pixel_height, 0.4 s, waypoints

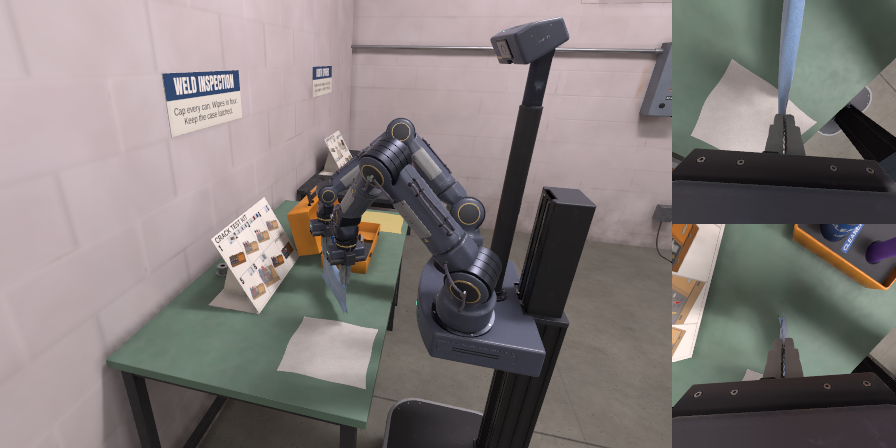R -24 643 1224, 0 100 0, 95 0 32, 2. L 41 644 1025, 0 100 -1, 95 0 32, 2. Base. Camera 804, 1 40 92, 100 -2 0

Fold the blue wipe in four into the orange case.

R320254159500476500501 L351281159500475500501 B500500500
